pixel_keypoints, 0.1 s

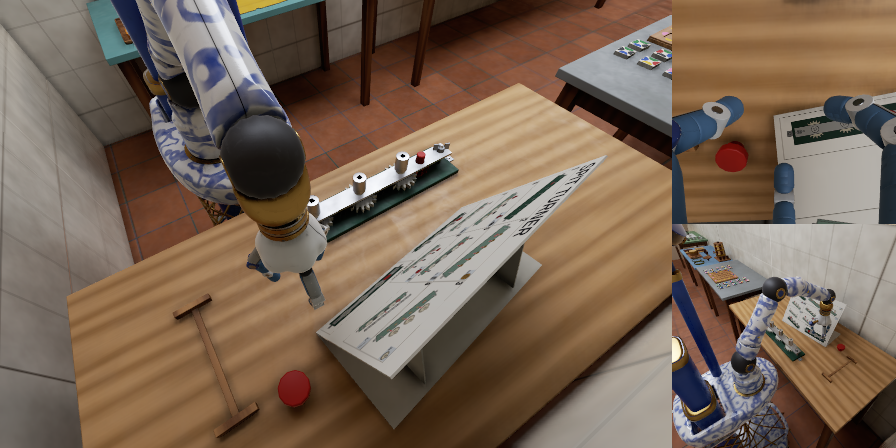R -54 80 496, 5 56 83, 100 0 -5, 69, tips 0 -43 146, 37 21 147, -37 21 147. Base. Camera 1423, -5 -57 -82

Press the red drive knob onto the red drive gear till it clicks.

R441584436426633448488636446t500500501i500500500m500500500 B500500500
